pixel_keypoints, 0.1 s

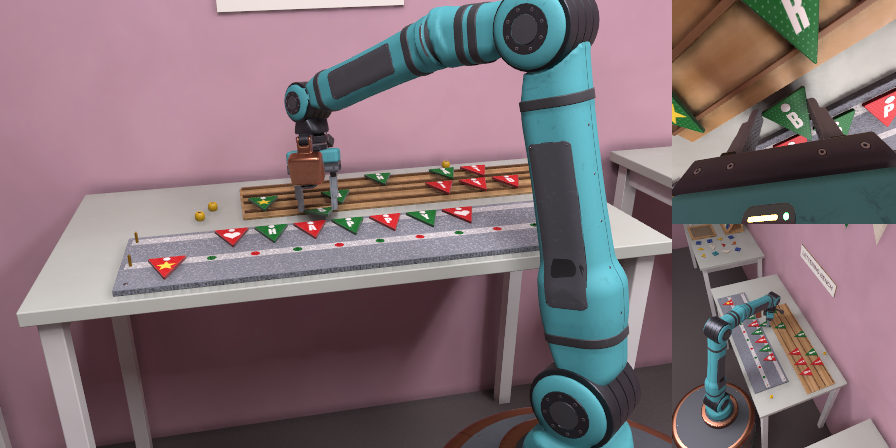R -40 -41 1350, 8 98 20, 99 -5 -16, 63. Camera 499, -3 -93 -38

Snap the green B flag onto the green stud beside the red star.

R462367489451450492482449491
